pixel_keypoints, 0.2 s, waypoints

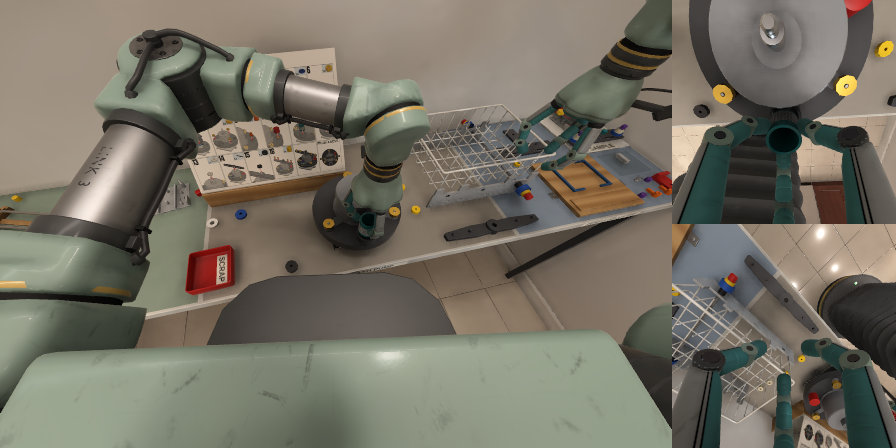R 414 -143 451, 0 53 85, -88 40 -25, 45, tips 0 -31 146, 27 15 147, -26 15 146. L 73 -8 491, -1 54 84, 79 -52 34, 34, tips 0 25 146, 22 -12 146, -21 -13 146. Base. Camera 556, 0 -53 -85

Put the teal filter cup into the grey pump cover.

R763301500713385500692400500t500500500i499500500m500500500 L541438505538487499525501509t500487495i485510492m515508493 B500500500
